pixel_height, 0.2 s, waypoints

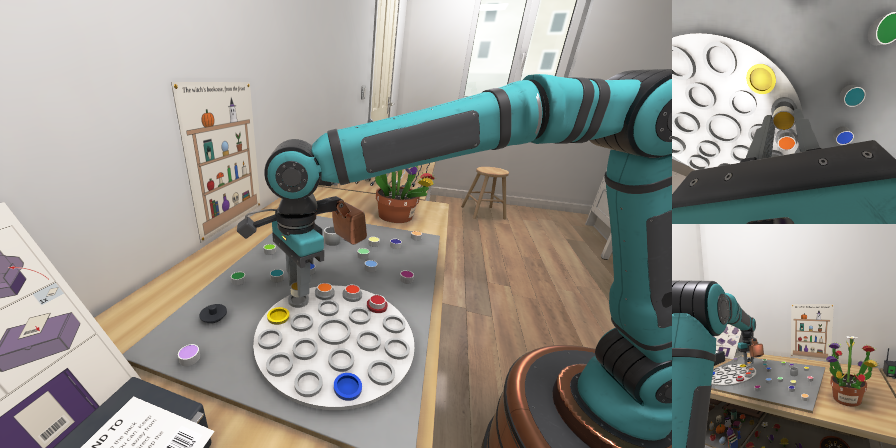R -64 355 492, 0 100 0, -56 0 83, 28. Camera 417, 1 42 91, 100 -2 0

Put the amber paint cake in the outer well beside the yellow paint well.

R298299026500500500472
